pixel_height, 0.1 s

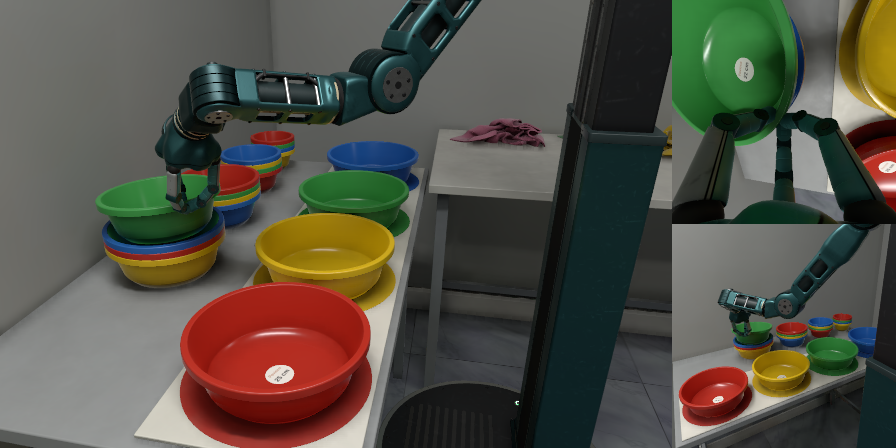R -253 334 837, -19 96 21, 63 28 -72, 1, tips 0 -19 152, 3 2 149, -4 2 150. Base. Camera 495, 0 40 91, 100 1 0

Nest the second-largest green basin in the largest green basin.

R185191185508500506530t500530481i471483473m530483471 B500500500
